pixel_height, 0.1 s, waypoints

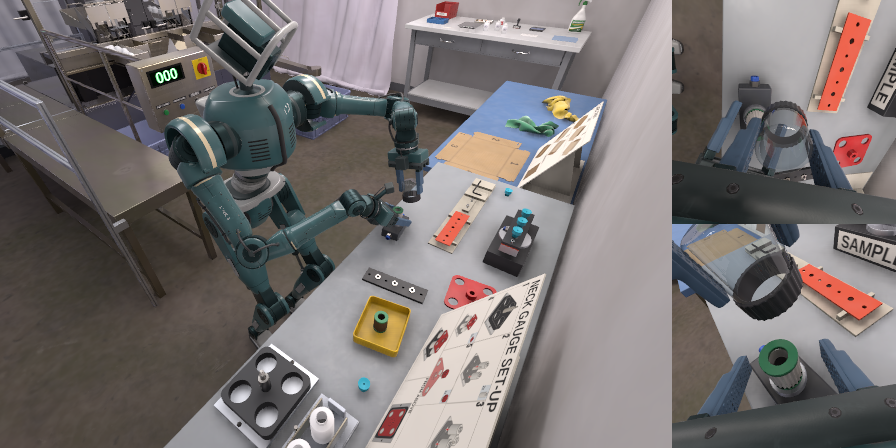R 197 694 843, 73 54 40, 48 0 -88, 76. L 226 605 864, 18 96 -21, 76 -27 -59, 51. Base. Camera 754, 0 65 76, 100 0 0

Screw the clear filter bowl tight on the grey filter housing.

R397216061503484497500 L402192145517495515490 B500500500
